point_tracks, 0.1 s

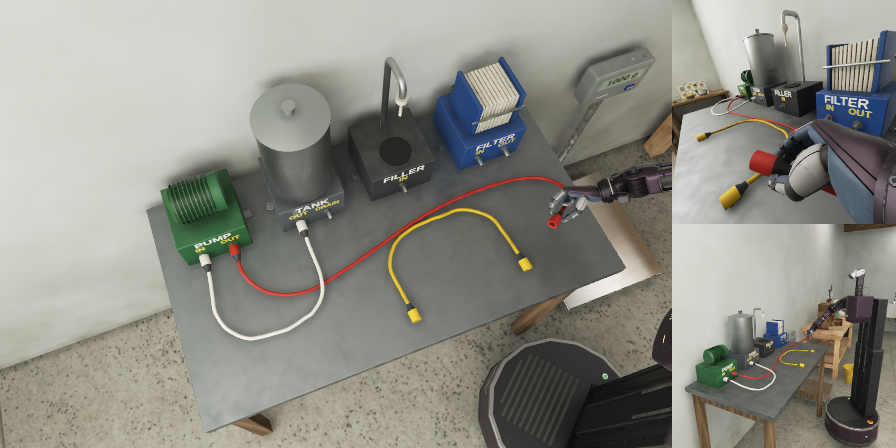R 586 -22 1495, -51 79 35, -77 -60 21, 16, tips 13 24 104, 20 55 105, 6 51 105, -9 36 47, -18 35 43. Base. Camera 1488, -3 -41 -91
0: (587.7, 177.7, 1.452)
1: (563.3, 218.8, 1.491)
2: (551.5, 210.6, 1.499)
3: (0.013, 0.024, 0.104)
4: (0.020, 0.055, 0.105)
5: (0.006, 0.051, 0.105)
6: (-0.009, 0.036, 0.047)
7: (-0.018, 0.035, 0.043)
base: (0.000, 0.000, 0.000)

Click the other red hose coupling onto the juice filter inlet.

0: (583.2, 173.7, 1.457)
1: (550.4, 209.3, 1.494)
2: (544.4, 203.4, 1.501)
3: (0.016, 0.051, 0.094)
4: (0.018, 0.041, 0.100)
5: (0.005, 0.038, 0.099)
